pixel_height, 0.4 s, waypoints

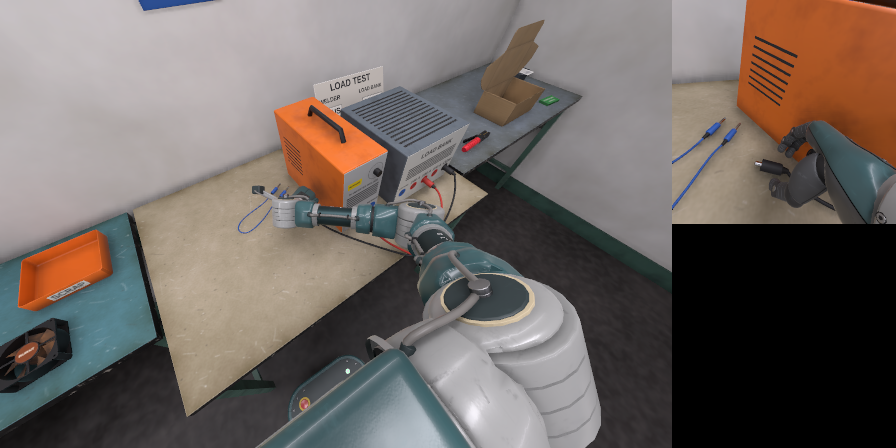R -130 614 511, -21 93 30, 49 -16 86, 39, tips 15 20 124, 24 74 125, 6 74 125, -10 41 66, -22 39 59. Base. Head -32 55. Camera 679, 0 82 58, 100 0 0

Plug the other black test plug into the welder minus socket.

R300206042500497500501t500500500r500500499l500500500
